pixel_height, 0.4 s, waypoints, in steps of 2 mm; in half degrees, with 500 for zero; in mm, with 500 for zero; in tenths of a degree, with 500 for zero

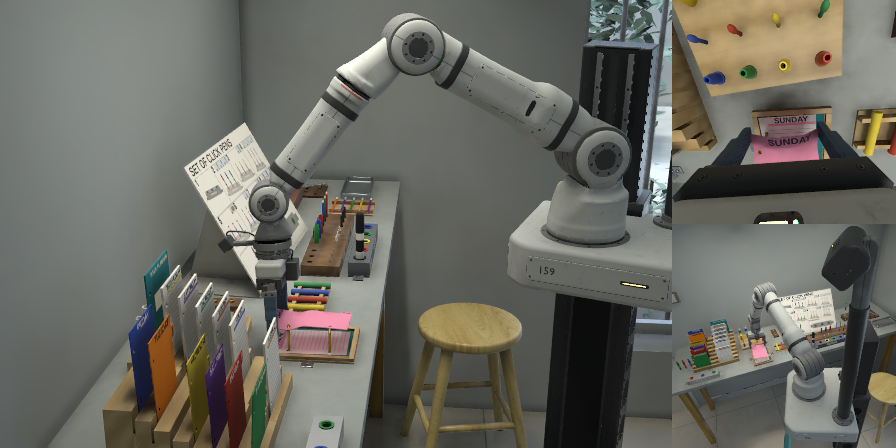R -110 695 1517, 5 99 -9, 11 8 99, 93. Base. Camera 1531, 0 32 95, 100 0 0

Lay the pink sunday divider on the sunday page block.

R276321415501497506499 B500500500
